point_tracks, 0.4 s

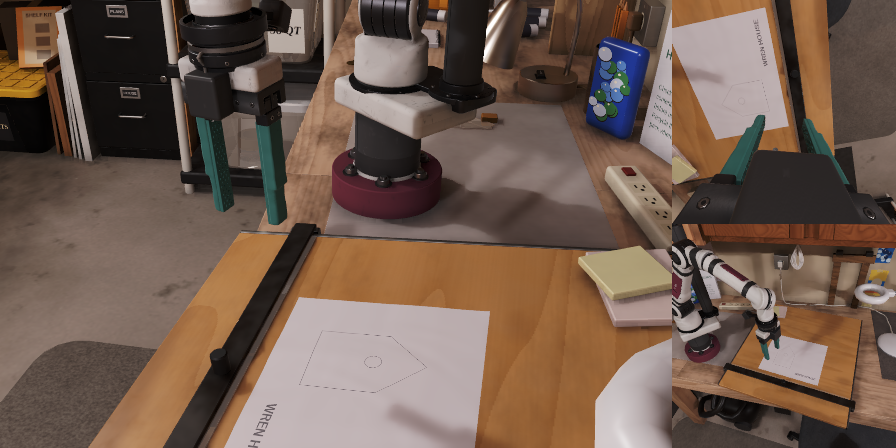R -80 -19 652, 6 86 51, -86 -21 47, 50. Camera 534, 0 -86 -52
0: (230.6, 76.8, 0.591)
1: (279.7, 209.7, 0.635)
2: (218.9, 194.8, 0.668)

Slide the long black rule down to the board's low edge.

0: (191.4, 166.1, 0.606)
1: (248.4, 285.7, 0.654)
2: (182.8, 276.6, 0.677)
